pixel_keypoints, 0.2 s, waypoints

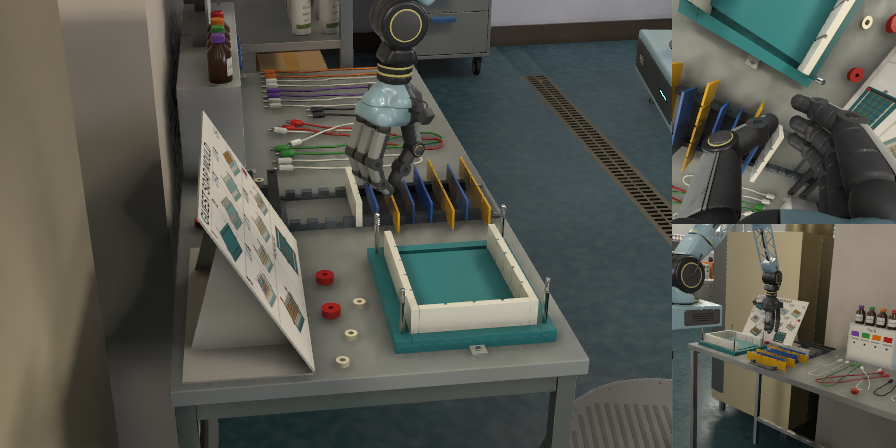R 89 -83 1790, -5 92 40, -84 18 -52, 14, tips 0 -20 176, 30 17 178, 0 18 178, -30 17 179. Base. Camera 1736, -2 -90 -44

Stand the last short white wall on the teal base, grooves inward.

R538314532544406531524409534t500500500i500500500m500500500r500500500 B500500500
